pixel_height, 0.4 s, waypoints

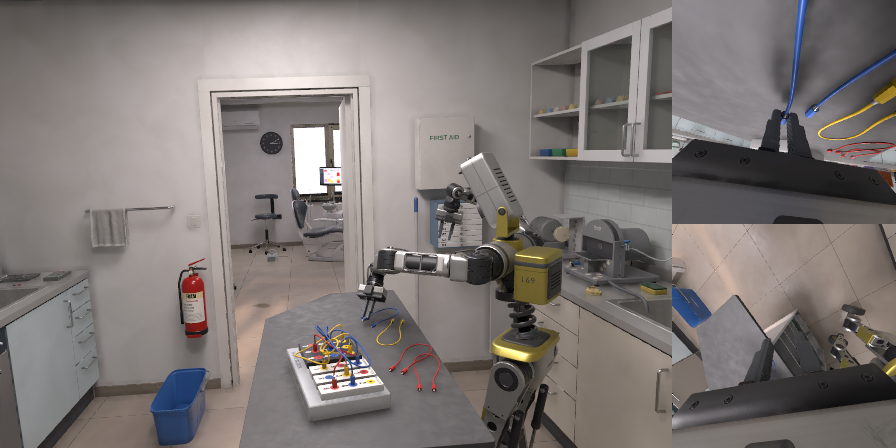R 468 390 2092, -18 97 16, 93 22 -28, 32. L 92 643 1805, -32 77 -55, 87 1 -50, 11. Base. Camera 679, -1 15 99, 100 4 0

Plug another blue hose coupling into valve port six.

R444235289 L359291157533486515490 B500500500
